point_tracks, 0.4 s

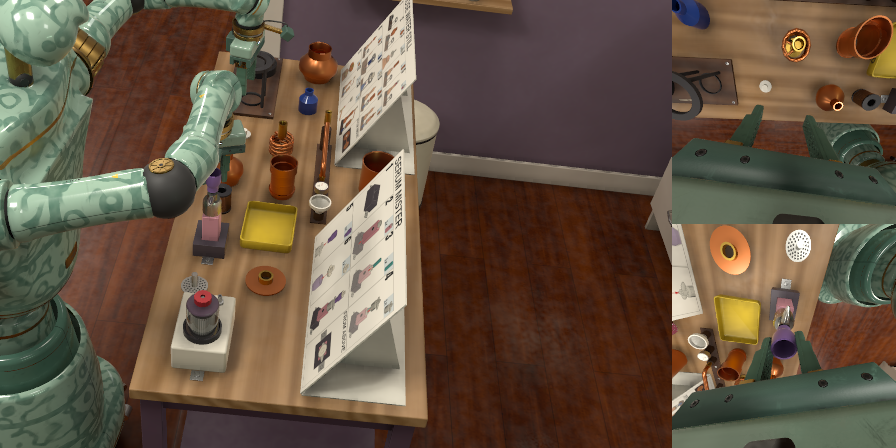R -242 -95 1754, -13 68 72, -94 14 -30, 31. L -202 -320 2009, -10 74 66, -22 63 -74, 56. Base. Camera 2066, 11 -74 -66
0: (213.8, 128.6, 1.668)
1: (224.7, 173.3, 1.762)
2: (199.2, 176.5, 1.747)
10: (247.2, 33.8, 1.929)
11: (240.0, 89.6, 1.980)
12: (250.1, 72.1, 2.037)
base: (0.000, 0.000, 0.000)

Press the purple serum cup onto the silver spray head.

0: (213.7, 133.0, 1.675)
1: (222.1, 177.6, 1.768)
2: (201.7, 180.2, 1.755)
10: (247.1, 33.8, 1.929)
11: (239.9, 89.6, 1.980)
12: (250.0, 72.1, 2.037)
